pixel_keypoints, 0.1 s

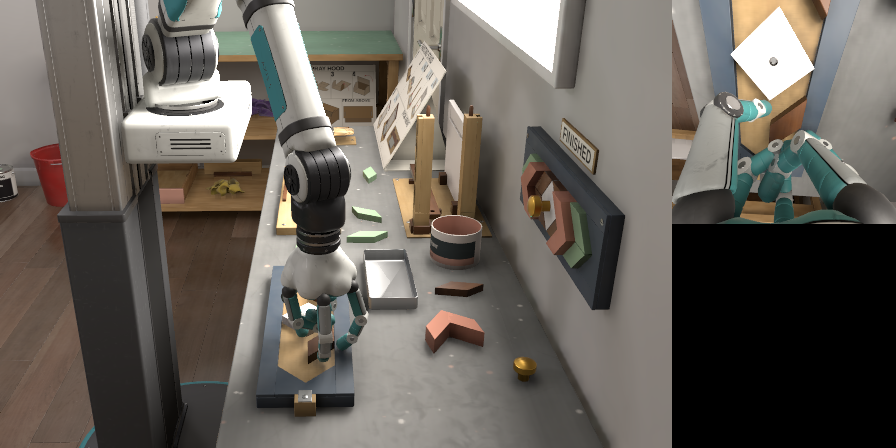R -23 165 1061, 0 91 41, 70 29 -65, 51, tips 0 -37 146, -22 7 88, 18 25 146, -19 26 148, 14 5 112. Base. Camera 622, 0 -91 -41

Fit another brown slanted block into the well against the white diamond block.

R483535496464630500505663492t500495500i502500505m505507500r496505500l506502486
